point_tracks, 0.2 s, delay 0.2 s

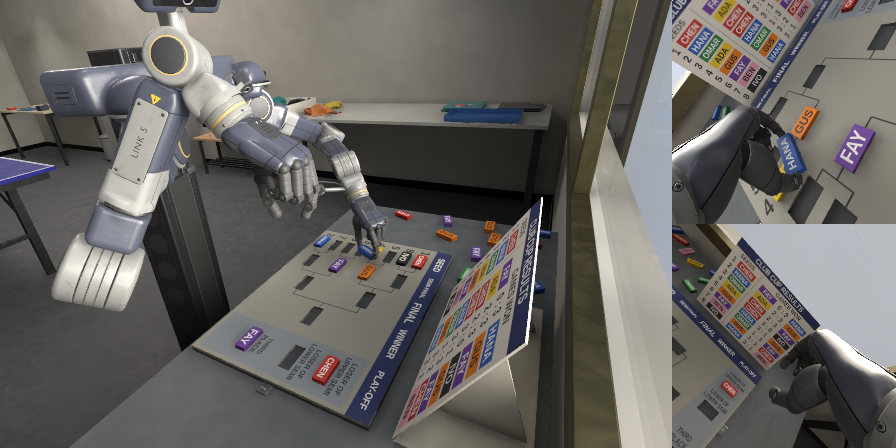R -66 -20 530, 7 89 44, 97 5 -25, 17, tips 15 24 124, 15 69 125, 7 43 74, -10 40 66, -22 39 60. L 87 67 995, 7 89 44, -52 -34 78, 37, tips 15 -11 125, 15 -82 126, 6 -44 67, -10 -41 60, -21 -40 55. Base. Camera 546, -7 -89 -44
0: (277.8, 125.8, 0.477)
1: (277.8, 208.7, 0.535)
2: (301.8, 209.6, 0.525)
3: (0.015, 0.024, 0.124)
4: (0.015, 0.069, 0.125)
5: (0.007, 0.043, 0.074)
6: (-0.010, 0.040, 0.066)
7: (-0.022, 0.039, 0.060)
10: (365.2, 207.6, 0.942)
11: (360.8, 243.6, 1.017)
12: (373.1, 252.0, 0.973)
13: (0.015, -0.011, 0.125)
14: (0.015, -0.082, 0.126)
15: (0.006, -0.044, 0.067)
16: (-0.010, -0.041, 0.060)
17: (-0.021, -0.040, 0.055)
base: (0.000, 0.000, 0.000)

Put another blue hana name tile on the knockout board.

0: (277.8, 125.9, 0.476)
1: (277.8, 208.9, 0.534)
2: (301.7, 209.8, 0.525)
3: (0.015, 0.025, 0.124)
4: (0.016, 0.068, 0.125)
5: (0.007, 0.044, 0.074)
7: (-0.021, 0.040, 0.059)
10: (341.9, 218.6, 0.892)
11: (344.5, 256.1, 0.963)
12: (345.3, 264.7, 0.926)
13: (0.015, -0.016, 0.124)
14: (0.016, -0.076, 0.125)
16: (-0.010, -0.042, 0.061)
